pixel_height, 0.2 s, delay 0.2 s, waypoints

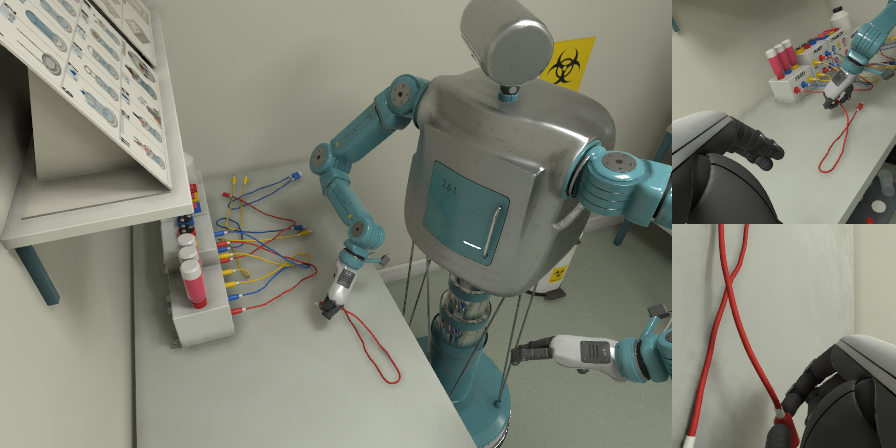R -30 941 804, -48 86 15, -21 6 -98, 2, tips 17 34 106, 18 58 108, 7 44 63. L 374 727 497, -9 92 37, 98 15 -15, 96, tips 15 12 123, 21 -106 124, 4 -106 125. Base. Camera 978, 0 64 77, 100 0 0

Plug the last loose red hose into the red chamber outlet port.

R324300063517448486498t501507496i501492495m500501499 L548361250500498499500 B500499500
